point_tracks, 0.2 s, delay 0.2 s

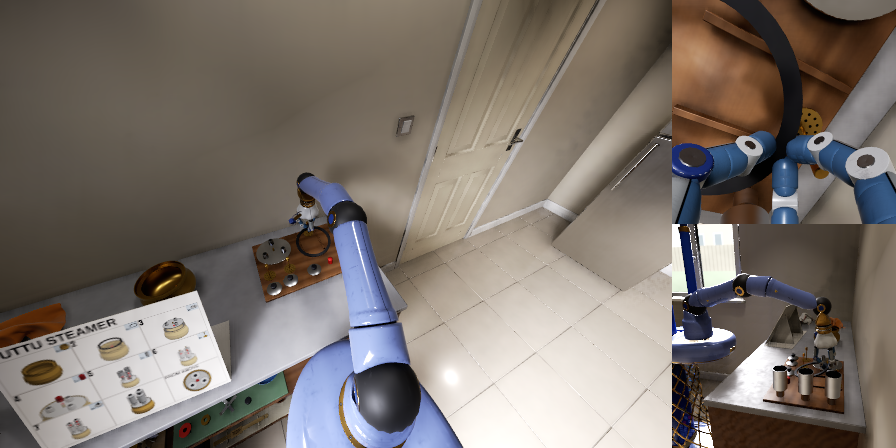R -124 11 1003, -8 64 77, -38 -73 57, 7, tips 0 -15 147, 9 6 145, -8 5 145. Base. Camera 785, 0 -73 -68
0: (306.8, 206.9, 0.911)
1: (308.3, 227.7, 0.995)
2: (306.4, 223.2, 1.011)
3: (0.000, -0.015, 0.147)
4: (0.009, 0.006, 0.145)
5: (-0.008, 0.005, 0.145)
base: (0.000, 0.000, 0.000)

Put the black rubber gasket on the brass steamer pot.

0: (305.2, 204.5, 0.879)
1: (304.8, 222.5, 0.976)
2: (304.1, 218.7, 0.985)
3: (0.000, -0.001, 0.140)
4: (-0.001, -0.005, 0.138)
5: (0.000, -0.004, 0.139)
